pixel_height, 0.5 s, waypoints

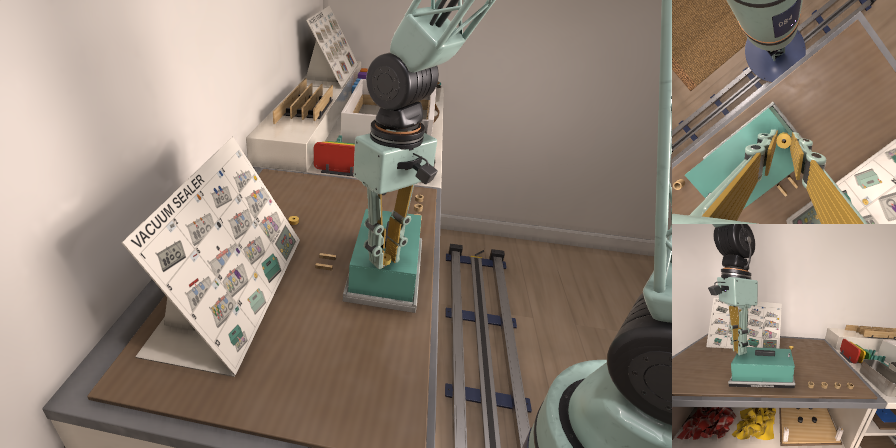R 109 532 717, 0 100 0, -85 0 -53, 27. Base. Camera 674, 1 55 84, 100 -2 0

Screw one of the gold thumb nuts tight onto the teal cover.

R384252139500551500494 B500500500
